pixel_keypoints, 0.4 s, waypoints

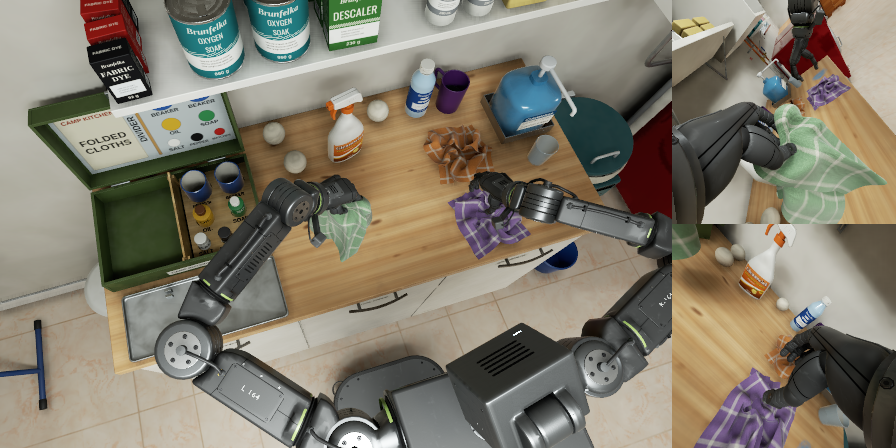R 346 -59 1096, -2 34 94, -42 -86 30, 53, tips 13 7 105, 18 72 106, 3 72 105, -11 73 102, -24 74 92. L 20 -35 982, 11 28 95, -82 57 -7, 0, tips 17 -36 102, 17 -55 104, 2 -43 108, -10 -40 103, -23 -41 92. Base. Camera 2077, 1 -37 -93

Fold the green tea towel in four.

R661429500652483499634441501t500500500i500500500m500500500r500500500l500500500 L485472481490501484497487485t499478488i500510497m503514492r500499500l500500500 B500500500
